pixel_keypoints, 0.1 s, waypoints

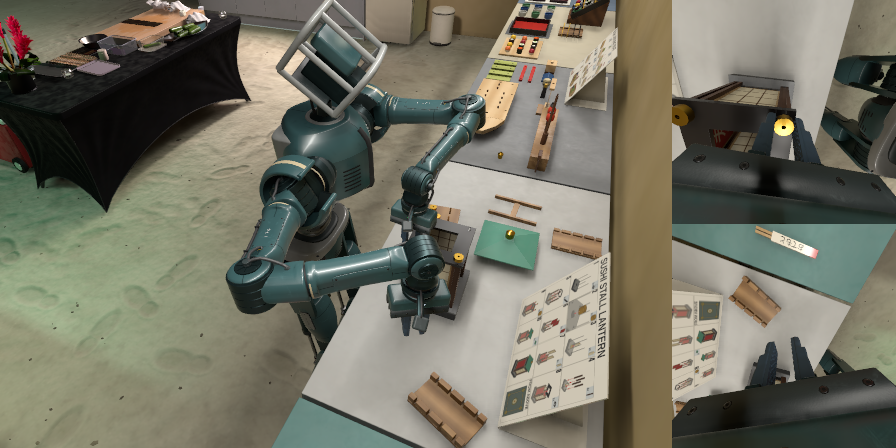R 158 212 909, 4 74 67, -99 10 -6, 21. L 204 53 1216, 4 75 66, -84 -32 43, 24. Base. Camera 1086, -4 -75 -66

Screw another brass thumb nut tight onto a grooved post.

R581596501586652500566655500 L577476501572523500575531503 B500500500
